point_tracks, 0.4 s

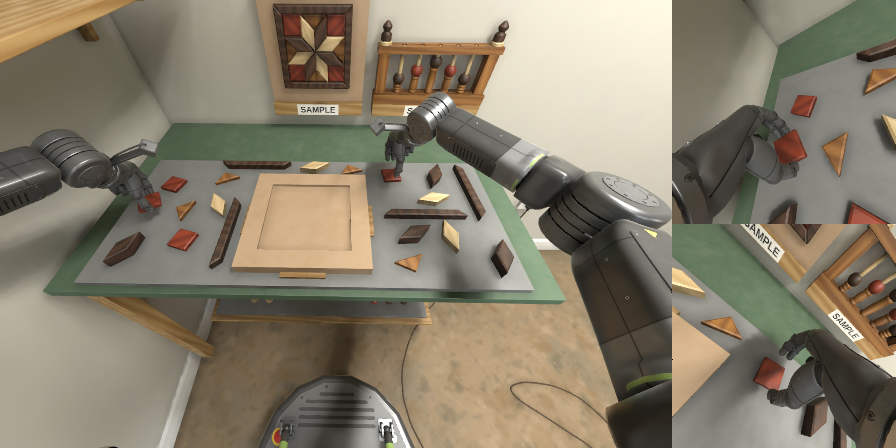R 163 -168 716, 0 62 78, -9 -78 62, 58, tips 15 10 125, 24 83 126, 6 83 125, -10 40 66, -21 39 59. L -464 -61 624, 0 62 79, 50 68 -53, 46, tips 15 -16 124, 24 -77 126, 6 -77 126, -9 -40 62, -21 -39 56. Base. Head 1 47. Camera 518, 0 -62 -78
0: (401.5, 123.8, 0.622)
1: (396.3, 172.4, 0.692)
2: (389.8, 155.0, 0.740)
3: (0.015, 0.010, 0.125)
4: (0.024, 0.083, 0.126)
5: (0.006, 0.083, 0.125)
6: (-0.010, 0.040, 0.066)
7: (-0.021, 0.039, 0.059)
10: (112.5, 158.1, 0.530)
11: (147.7, 206.8, 0.607)
12: (144.8, 189.9, 0.642)
13: (0.015, -0.016, 0.124)
14: (0.024, -0.077, 0.126)
15: (0.006, -0.077, 0.126)
16: (-0.009, -0.040, 0.062)
17: (-0.021, -0.039, 0.056)
base: (0.000, 0.000, 0.000)
head: (0.013, 0.824)

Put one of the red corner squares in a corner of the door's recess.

0: (401.5, 123.9, 0.622)
1: (396.3, 172.4, 0.692)
2: (389.8, 155.0, 0.740)
5: (0.006, 0.083, 0.124)
6: (-0.009, 0.040, 0.066)
10: (174.2, 153.9, 0.538)
11: (198.3, 201.2, 0.618)
12: (198.2, 187.3, 0.648)
13: (0.015, -0.020, 0.124)
14: (0.024, -0.074, 0.125)
15: (0.006, -0.075, 0.125)
16: (-0.010, -0.041, 0.061)
17: (-0.021, -0.040, 0.055)
